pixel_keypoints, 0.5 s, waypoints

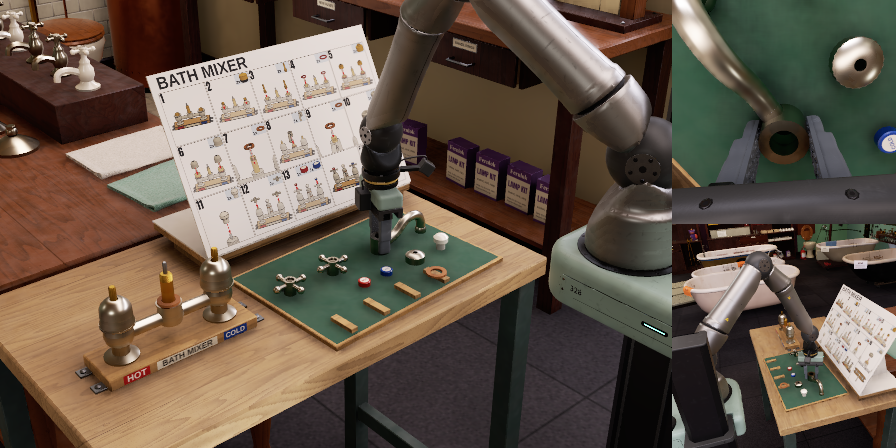R 83 33 1719, 1 88 47, 30 45 -84, 36. Base. Camera 1680, -1 -88 -47

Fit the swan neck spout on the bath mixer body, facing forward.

R526416475526501467528509484 B500500500
